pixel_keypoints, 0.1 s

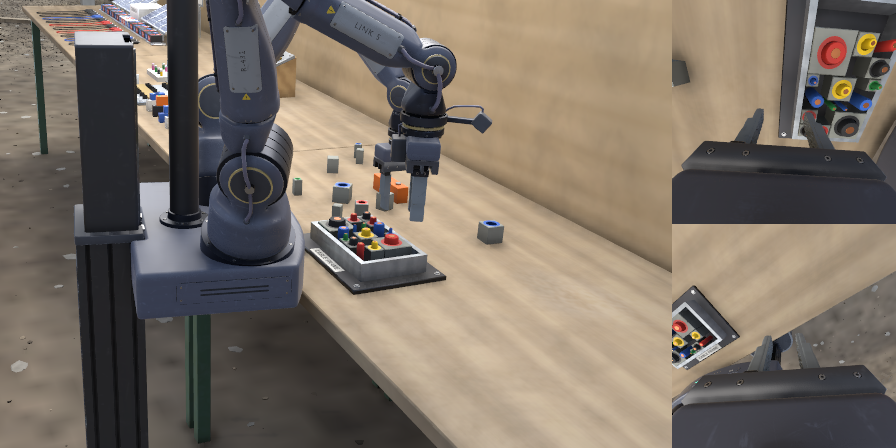R 124 -24 1359, -5 93 35, -3 35 -93, 33. L 130 -46 1800, -6 93 35, -91 10 -41, 57. Base. Camera 1534, 5 -93 -35

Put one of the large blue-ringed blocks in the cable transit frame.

R585363500 L591380507569465508602461507
